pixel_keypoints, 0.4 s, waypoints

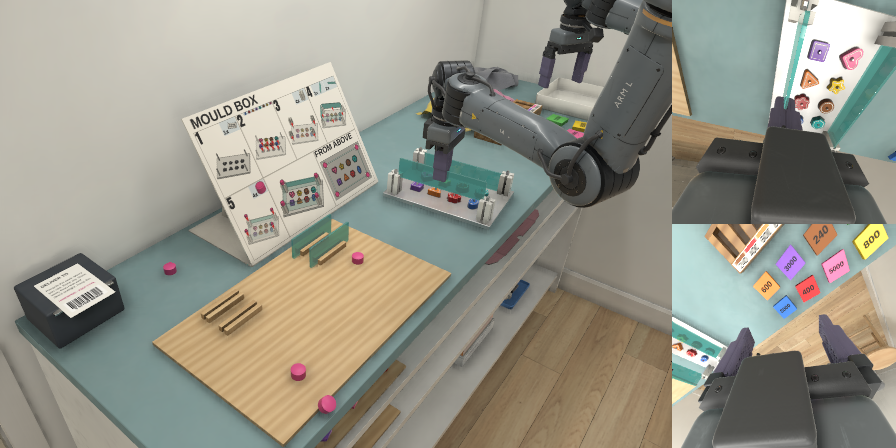R 562 -361 1342, -1 82 57, 93 -21 31, 94. L 227 -108 1159, -1 83 56, 53 -47 70, 3. Base. Camera 655, 1 -82 -57

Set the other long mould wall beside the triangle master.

R735210500 L609355505604429503601433507 B500500500
